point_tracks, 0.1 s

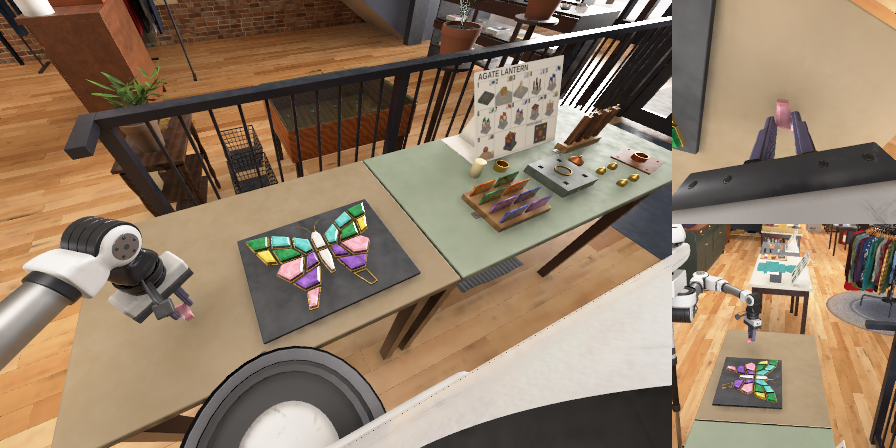R -320 170 521, 0 65 76, -50 66 -56, 22. Base. Camera 574, 0 -65 -76
0: (145.7, 277.7, 0.430)
1: (187.3, 297.7, 0.533)
2: (169.9, 315.0, 0.509)
base: (0.000, 0.000, 0.000)

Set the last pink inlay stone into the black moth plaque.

0: (186.8, 268.4, 0.442)
1: (218.3, 291.9, 0.541)
2: (206.8, 304.0, 0.524)
